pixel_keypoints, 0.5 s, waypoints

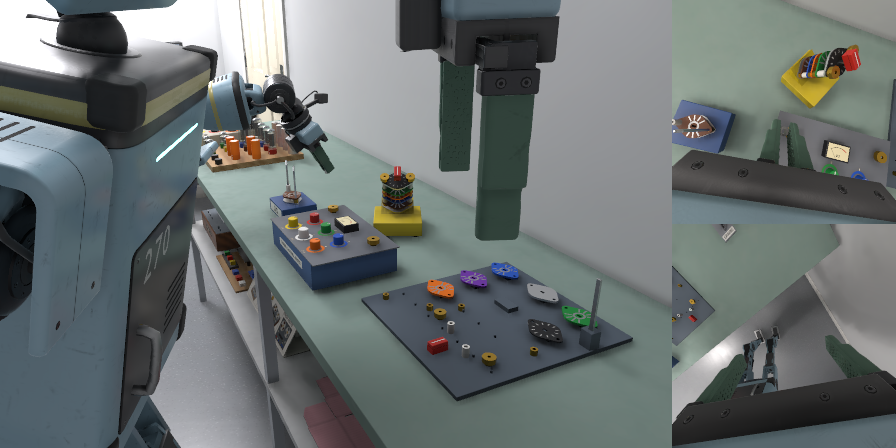R 82 -27 341, 4 93 38, -2 38 -93, 110. L -22 -138 1342, 49 70 52, 44 31 -84, 11. Base. Camera 547, -4 -93 -37

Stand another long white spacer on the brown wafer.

R646120499 L425342581454399578451397573 B500500500
